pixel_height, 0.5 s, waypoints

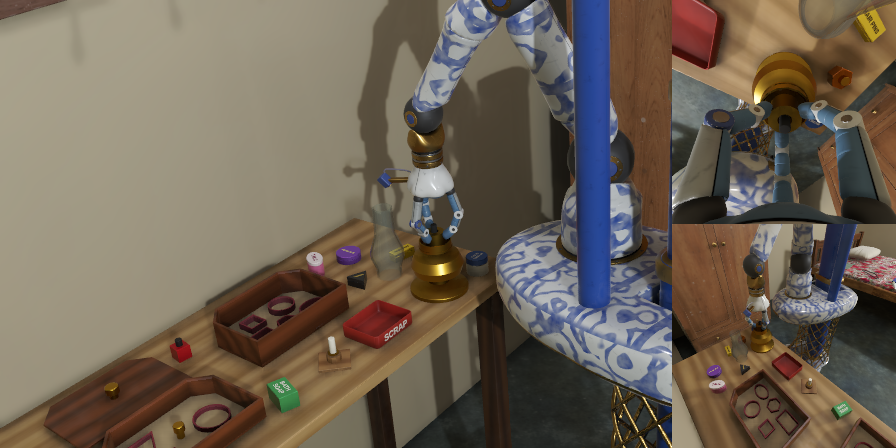R 87 847 1669, 0 100 1, 69 0 72, 31, tips 0 -23 146, 20 15 146, -21 9 145. Base. Camera 978, -6 43 90, 99 13 0

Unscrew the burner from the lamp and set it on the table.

R433231131500376500486t500524488i477478483m530490483
